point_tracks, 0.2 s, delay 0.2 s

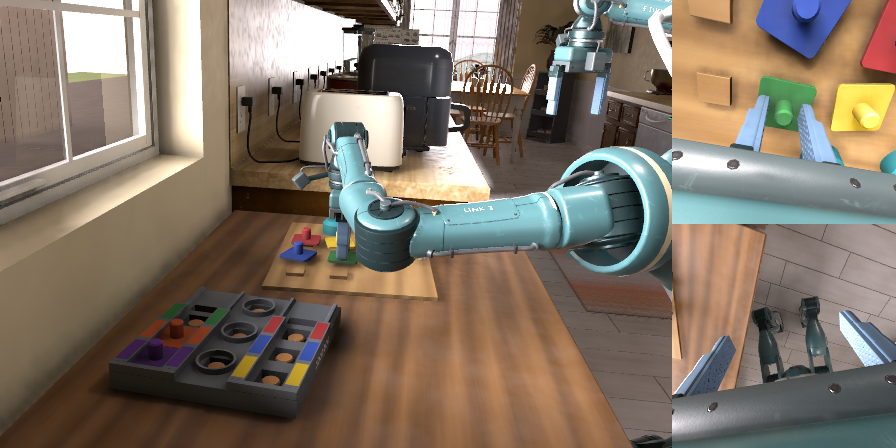R 493 -238 1226, -4 95 30, 92 -8 39, 110. L 14 46 1130, -4 95 30, 11 -30 95, 32. Base. Camera 416, 4 -95 -30
0: (583.6, 46.9, 1.190)
1: (549.3, 107.6, 1.201)
2: (597.4, 107.3, 1.251)
10: (345.0, 186.1, 1.093)
11: (343.7, 243.0, 1.154)
12: (340.9, 252.1, 1.105)
base: (0.000, 0.000, 0.000)

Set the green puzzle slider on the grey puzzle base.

10: (344.9, 186.3, 1.093)
11: (343.1, 244.6, 1.146)
12: (341.3, 250.6, 1.114)
